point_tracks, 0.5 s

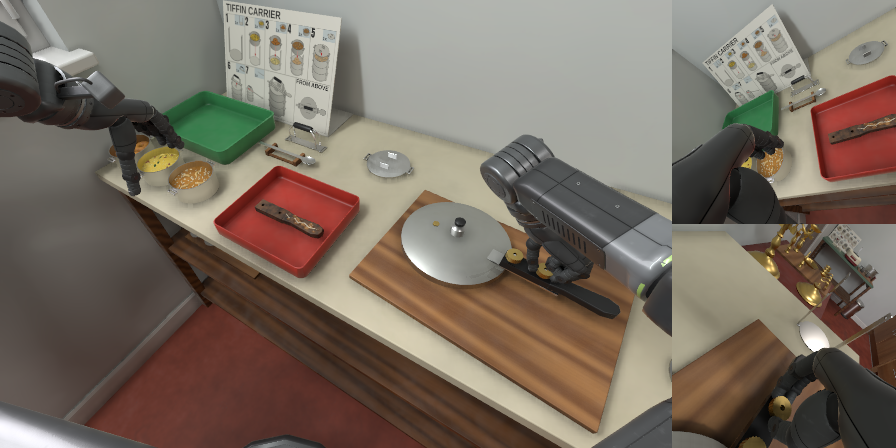R 357 76 570, 7 66 75, 89 30 -35, 17, tips 14 29 124, 24 61 125, 6 62 125, -10 42 56, -22 42 51. L -288 -97 536, 6 66 74, -22 74 -64, 96, tips 15 12 123, 21 -106 124, 4 -106 125, -13 -107 122, -28 -104 102. Base. Camera 1368, -7 -66 -75
0: (578.8, 220.6, 0.480)
1: (533.5, 263.9, 0.576)
2: (557.8, 271.5, 0.563)
3: (0.014, 0.029, 0.124)
4: (0.024, 0.061, 0.125)
5: (0.006, 0.062, 0.125)
6: (-0.010, 0.042, 0.056)
7: (-0.022, 0.042, 0.051)
10: (113.5, 90.2, 0.447)
11: (133.0, 186.4, 0.499)
12: (174.4, 141.2, 0.573)
13: (0.015, 0.012, 0.123)
14: (0.021, -0.106, 0.124)
15: (0.004, -0.106, 0.125)
16: (-0.013, -0.107, 0.122)
17: (-0.028, -0.104, 0.102)
base: (0.000, 0.000, 0.000)

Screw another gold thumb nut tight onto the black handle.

0: (577.2, 219.6, 0.481)
1: (540.3, 262.0, 0.577)
2: (548.9, 272.5, 0.562)
3: (0.017, 0.049, 0.118)
4: (0.022, 0.053, 0.122)
5: (0.005, 0.051, 0.121)
10: (113.1, 90.3, 0.447)
11: (132.8, 186.5, 0.499)
12: (174.2, 141.2, 0.573)
